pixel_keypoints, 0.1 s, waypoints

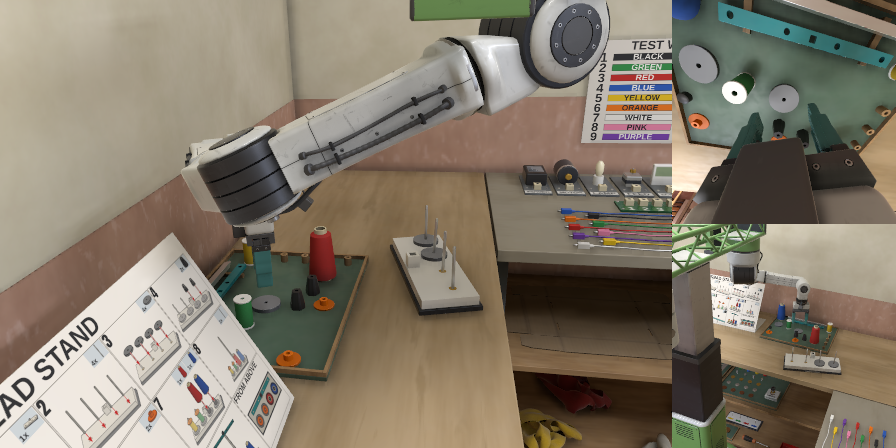R -136 87 1035, 4 93 38, -21 -36 91, 66. Base. Camera 548, -4 -92 -38

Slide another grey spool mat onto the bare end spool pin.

R423523522432625522427593520 B500500500
